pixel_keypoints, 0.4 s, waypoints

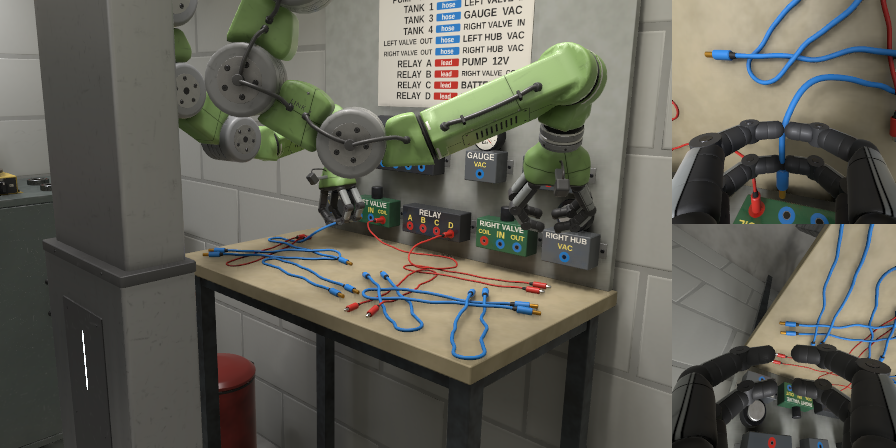R 335 3 1001, 7 81 59, -98 -4 18, 13, tips 18 -15 130, 18 14 130, -18 15 130, -18 -14 130. L 17 3 1547, 13 99 7, -66 4 75, 0, tips 18 7 130, 18 -8 130, -18 -10 129, -18 8 129. Base. Camera 395, 0 -98 -21

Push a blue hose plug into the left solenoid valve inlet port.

R718404501721502501697500501t500500500i500501500m500500500r500499500 L506430514509502513515501514t500485489i500522484m500521486r500480486 B500500500
